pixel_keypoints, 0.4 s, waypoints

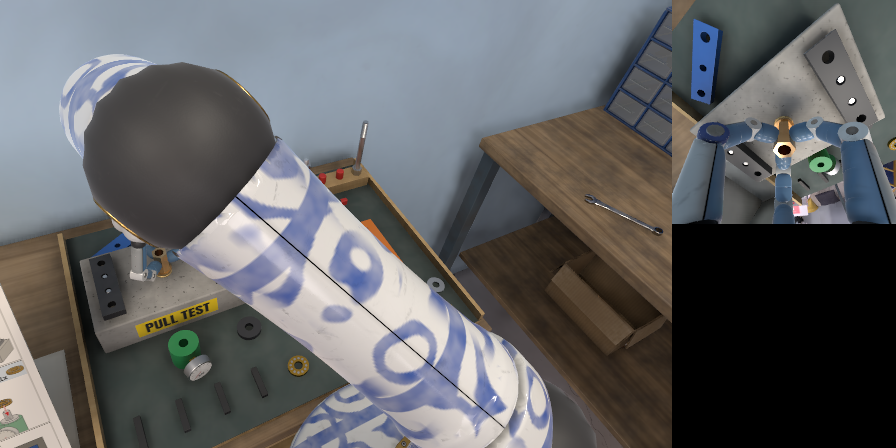R -265 58 701, -12 68 72, 78 52 -36, 15, tips 0 -15 132, 14 7 132, -14 7 132. Base. Camera 1453, 11 -68 -73

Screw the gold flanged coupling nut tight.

R312469501313549494339558508t500497500i503502500m497502500
